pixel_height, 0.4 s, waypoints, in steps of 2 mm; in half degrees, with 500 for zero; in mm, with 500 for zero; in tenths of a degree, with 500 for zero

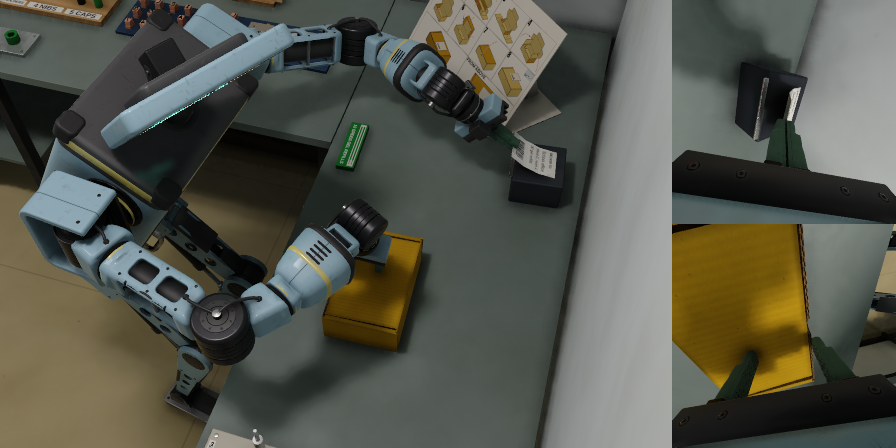R -13 1339 919, -4 96 27, -96 -11 25, 71. L 326 1301 1195, 74 65 -17, 63 -76 -14, 0. Base. Camera 2229, -4 80 60, 100 4 0

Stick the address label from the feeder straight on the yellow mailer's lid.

R358261444501500501501 L509132495501500500499 B500500500
